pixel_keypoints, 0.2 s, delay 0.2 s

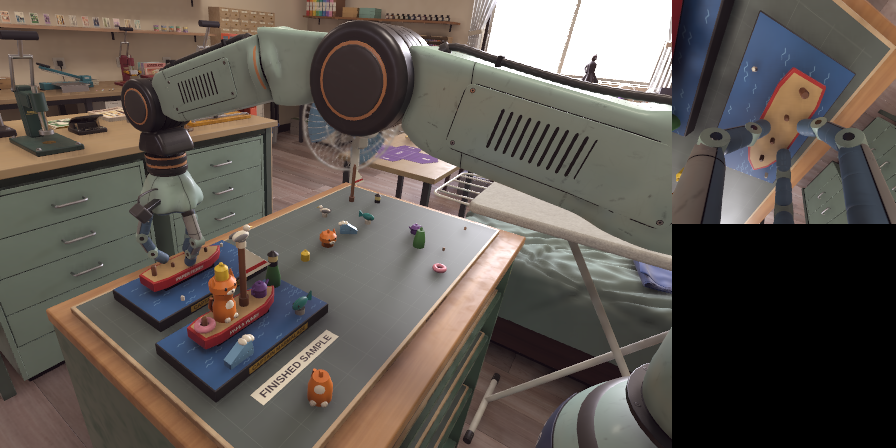R -272 50 679, -5 90 43, -81 -29 51, 36, tips 0 -26 146, 23 12 146, -23 12 146. Base. Camera 433, 6 -90 -44

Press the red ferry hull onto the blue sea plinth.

R336455508356559506335542509t500500500i501501501m499501500 B500500500
